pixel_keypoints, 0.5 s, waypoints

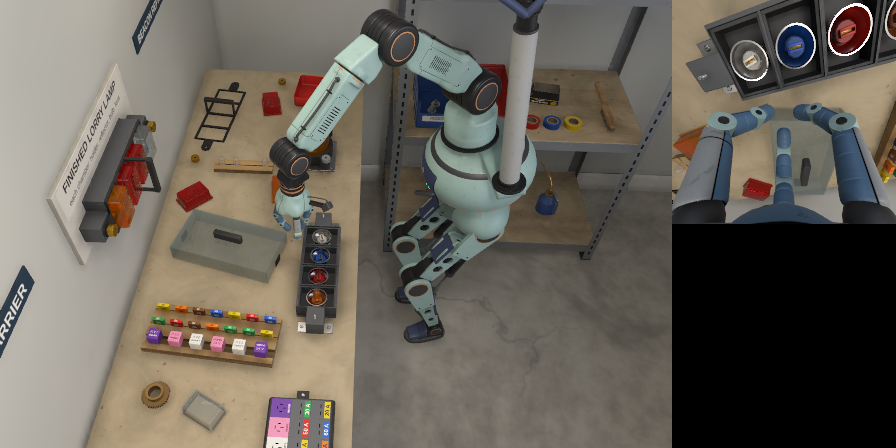R -106 12 1602, 0 66 75, -74 50 -44, 26, tips 0 -21 146, 18 11 146, -18 10 146. Base. Camera 1323, 0 -65 -76

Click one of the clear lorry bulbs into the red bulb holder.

R436383576442421576436440569t500500500i500500500m500500500 B500500500
